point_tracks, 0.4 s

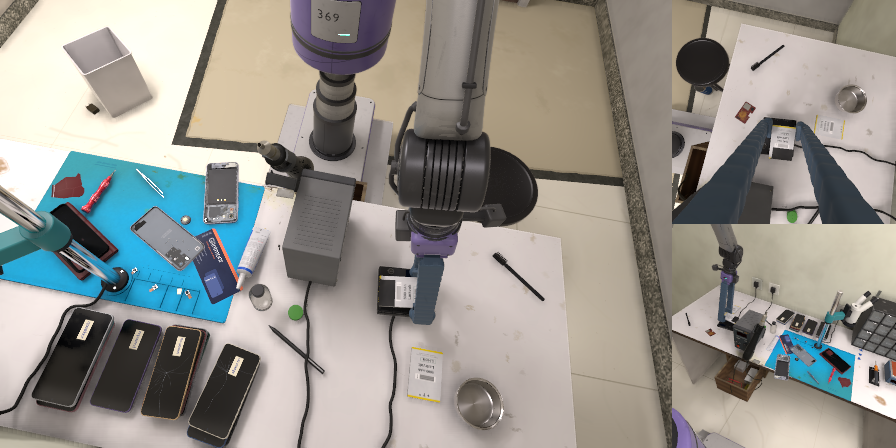R 170 132 781, 14 46 88, -10 89 -45, 61. Camera 815, 5 -44 -90
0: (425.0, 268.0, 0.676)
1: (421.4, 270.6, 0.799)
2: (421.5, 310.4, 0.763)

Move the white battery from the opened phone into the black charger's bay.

0: (428.1, 268.7, 0.681)
1: (423.8, 272.0, 0.804)
2: (424.4, 309.5, 0.769)
